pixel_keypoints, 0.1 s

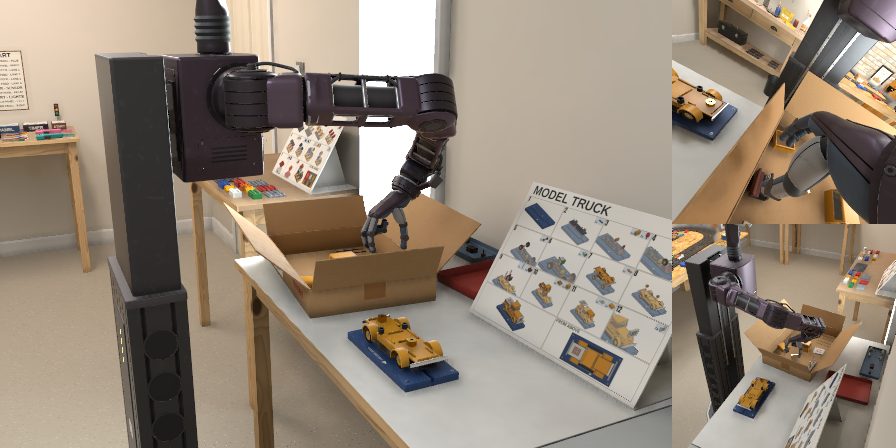R 109 46 1421, 7 99 9, -96 9 -25, 56, tips 13 5 105, 20 73 105, 5 73 105, -8 34 55, -18 33 50. Base. Camera 575, -1 -96 -28

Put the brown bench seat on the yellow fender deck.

R544461511563541515534548508t500500500i500500500m500500500l500500499 B500500500
